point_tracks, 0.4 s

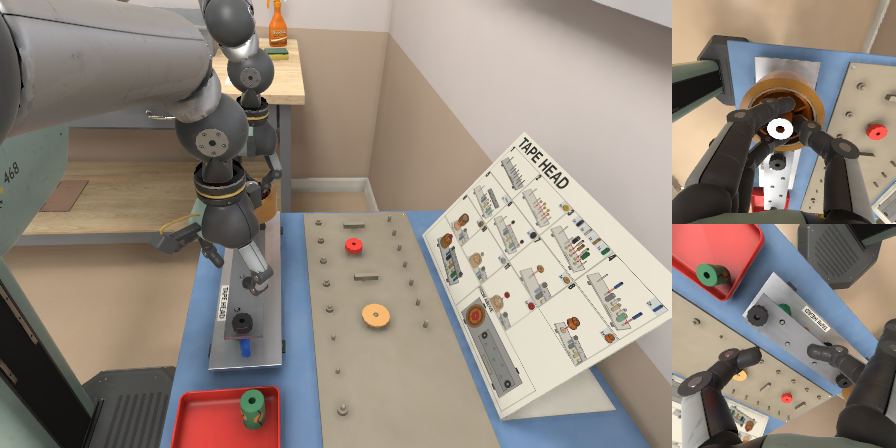R -149 76 586, -6 78 63, -78 -43 45, 47, tips 0 -33 129, 23 103 129, 0 32 130, -23 102 130. L -167 -74 813, -11 78 62, 99 1 17, 21, tips 0 17 145, 23 2 145, 0 -22 147, -23 1 145. Base. Camera 583, 7 -77 -63
0: (223.5, 209.3, 0.510)
1: (248.7, 286.5, 0.571)
2: (217.8, 264.2, 0.601)
3: (0.000, -0.033, 0.129)
4: (0.023, 0.103, 0.129)
5: (0.000, 0.032, 0.130)
6: (-0.023, 0.102, 0.130)
10: (251.1, 131.9, 0.738)
11: (262.5, 186.8, 0.816)
12: (241.6, 186.3, 0.809)
13: (0.000, 0.017, 0.145)
14: (0.023, 0.002, 0.145)
15: (0.000, -0.022, 0.147)
16: (-0.023, 0.001, 0.145)
base: (0.000, 0.000, 0.000)

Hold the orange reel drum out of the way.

0: (223.4, 209.4, 0.510)
1: (248.8, 286.7, 0.570)
2: (217.7, 264.2, 0.601)
4: (0.023, 0.104, 0.128)
5: (0.000, 0.032, 0.131)
6: (-0.023, 0.103, 0.129)
10: (249.5, 98.7, 0.699)
11: (257.2, 159.5, 0.775)
12: (243.7, 159.0, 0.771)
13: (0.000, 0.002, 0.139)
14: (0.023, 0.006, 0.142)
15: (0.000, -0.007, 0.142)
16: (-0.023, 0.004, 0.142)
